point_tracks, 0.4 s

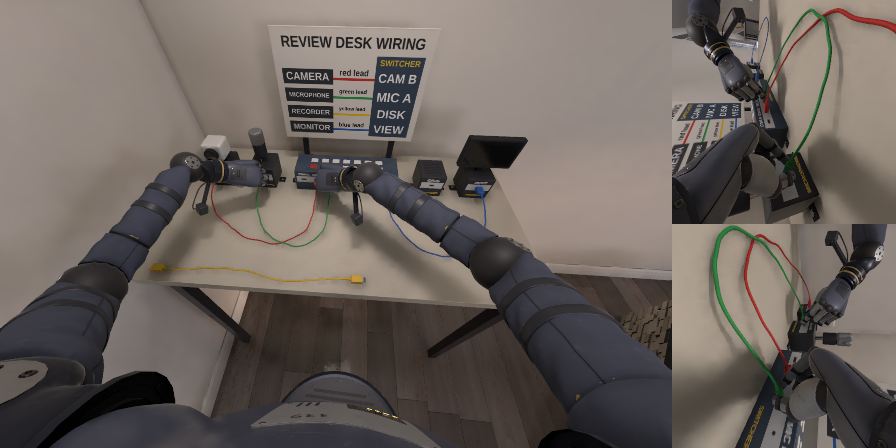R -17 -120 765, 6 -11 99, -100 -7 5, 2, tips 15 34 125, 16 58 126, 6 43 74, -10 40 66, -21 39 59. L -245 -134 775, 5 -9 99, -100 -5 5, 1, tips 15 -35 125, 15 -59 126, 7 -43 74, -10 -40 66, -21 -39 59. Camera 1428, 0 -62 -79
0: (325.8, 182.7, 0.646)
1: (333.0, 185.1, 0.764)
2: (326.2, 184.7, 0.765)
3: (0.015, 0.034, 0.125)
4: (0.016, 0.058, 0.126)
5: (0.006, 0.043, 0.074)
6: (-0.010, 0.040, 0.066)
7: (-0.021, 0.039, 0.059)
10: (242.4, 177.7, 0.656)
11: (255.3, 181.0, 0.775)
12: (261.8, 181.3, 0.775)
13: (0.015, -0.035, 0.125)
14: (0.015, -0.059, 0.126)
15: (0.007, -0.043, 0.074)
16: (-0.010, -0.040, 0.066)
17: (-0.021, -0.039, 0.059)

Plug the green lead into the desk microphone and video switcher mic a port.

0: (327.1, 180.2, 0.651)
1: (333.8, 183.0, 0.769)
2: (327.5, 182.6, 0.771)
3: (0.018, 0.065, 0.111)
4: (0.021, 0.031, 0.112)
5: (0.006, 0.043, 0.070)
6: (-0.010, 0.040, 0.061)
7: (-0.021, 0.039, 0.056)
10: (242.5, 175.2, 0.662)
11: (255.4, 178.9, 0.781)
12: (261.6, 179.2, 0.780)
13: (0.018, -0.065, 0.111)
14: (0.021, -0.032, 0.112)
15: (0.007, -0.043, 0.069)
16: (-0.010, -0.040, 0.061)
17: (-0.020, -0.039, 0.055)
